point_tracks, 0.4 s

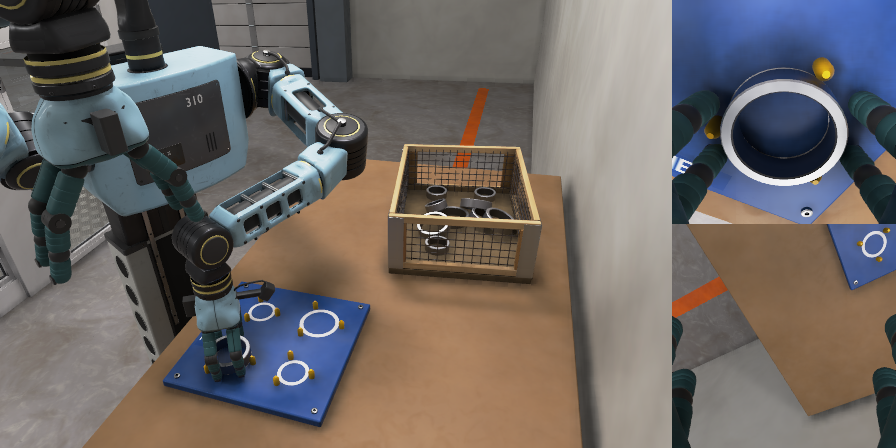R -201 5 471, 6 85 52, 71 -40 58, 112, tips 19 -66 131, 19 66 131, -19 66 131, -19 -66 131. L -179 213 831, 6 85 52, 18 50 -84, 72, tips 19 44 131, 19 -44 131, -19 -44 131, -19 44 131. Base. Camera 633, -6 -85 -52
0: (81.9, 104.7, 0.408)
1: (50.0, 259.6, 0.432)
2: (184.2, 202.3, 0.509)
3: (0.019, -0.066, 0.131)
4: (0.019, 0.066, 0.131)
5: (-0.019, 0.066, 0.131)
6: (-0.019, -0.066, 0.131)
10: (214.4, 294.5, 0.768)
11: (227.4, 371.4, 0.792)
12: (227.4, 331.4, 0.870)
13: (0.019, 0.044, 0.131)
14: (0.019, -0.044, 0.131)
15: (-0.019, -0.044, 0.131)
16: (-0.019, 0.044, 0.131)
base: (0.000, 0.000, 0.000)

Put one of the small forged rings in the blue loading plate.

0: (81.6, 104.9, 0.408)
1: (49.8, 259.8, 0.432)
2: (184.1, 202.5, 0.509)
10: (223.0, 264.4, 0.757)
11: (237.8, 342.8, 0.781)
12: (233.5, 305.8, 0.858)
